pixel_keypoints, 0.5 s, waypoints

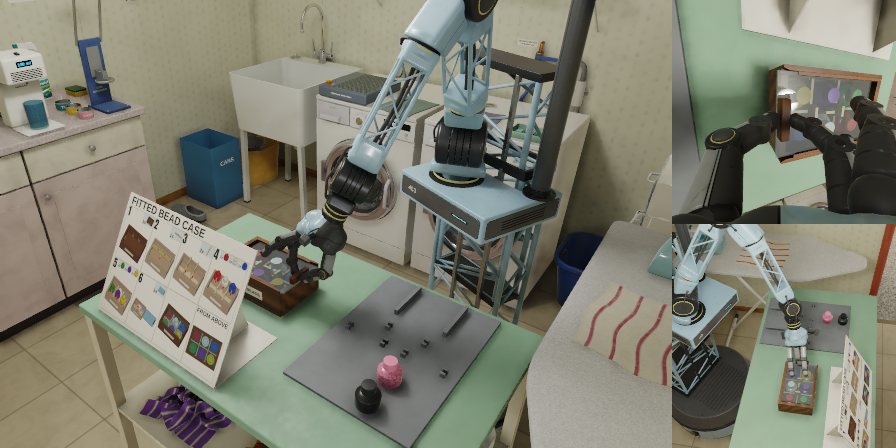R -85 116 1290, -44 76 48, -73 -61 30, 8, tips 0 -16 175, 30 95 176, 0 15 177, -30 94 176. Camera 1670, 1 -86 -51

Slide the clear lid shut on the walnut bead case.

R483513501468574501457560502t500498500i500501499m500501500r500500500
